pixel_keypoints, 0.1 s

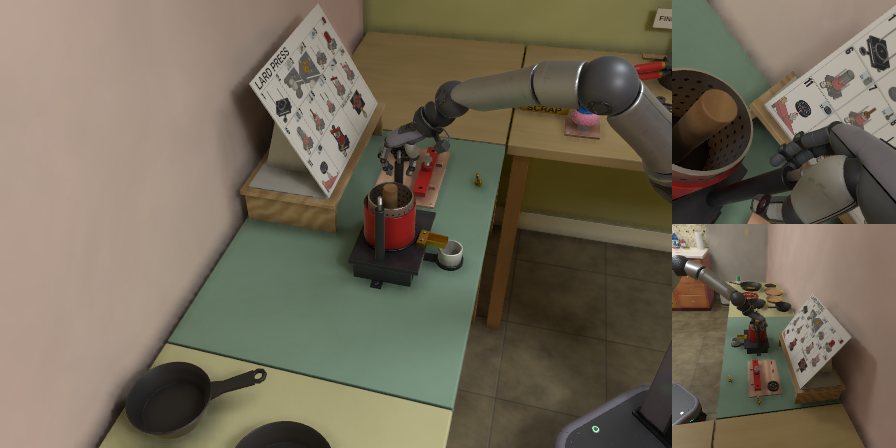R 132 -115 1333, 4 74 67, -95 -18 24, 28, tips 13 18 105, 20 59 106, 5 59 106, -8 35 49. Base. Camera 943, -5 -76 -65

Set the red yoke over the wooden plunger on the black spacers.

R563345500574420499549413500t499500500i500502500m500502500r500499505 B500500500
